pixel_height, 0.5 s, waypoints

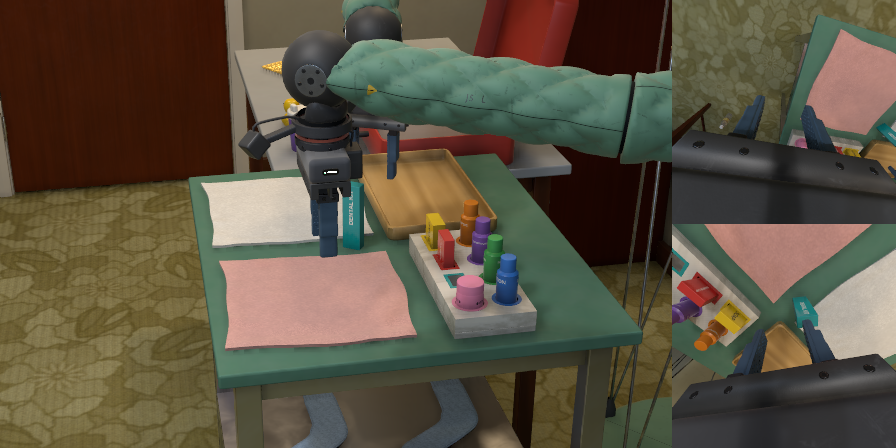R 50 663 1594, 0 100 0, -95 0 30, 48. L -21 592 1213, 0 100 0, -17 0 98, 50. Camera 805, 0 43 90, 100 1 0

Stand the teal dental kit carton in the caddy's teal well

R351170132500513500505 L324235213500500500500
